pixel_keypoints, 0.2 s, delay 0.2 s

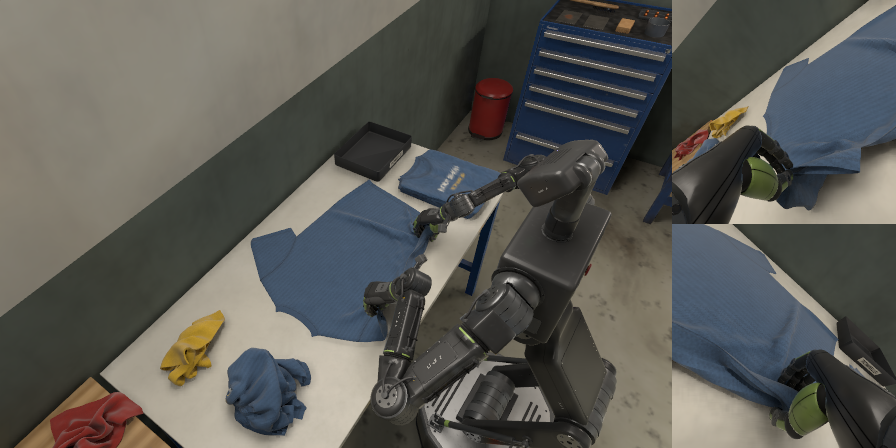R 324 44 1669, 6 68 73, -83 -37 41, 33, tips 15 23 124, 21 71 125, 4 71 125, -12 71 122, -28 73 110. L 130 244 1371, 6 68 73, 89 29 -35, 0, tips 15 -42 123, 21 -55 125, 4 -54 125, -12 -51 122, -28 -53 110. Base. Camera 1294, -6 -68 -73

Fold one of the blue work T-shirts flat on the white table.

R593476494598517492581506496t500493500i500507500m500507500r500507500l500507500 L543585500t501494498i500505498m500501499r500499500l500499500 B500500500
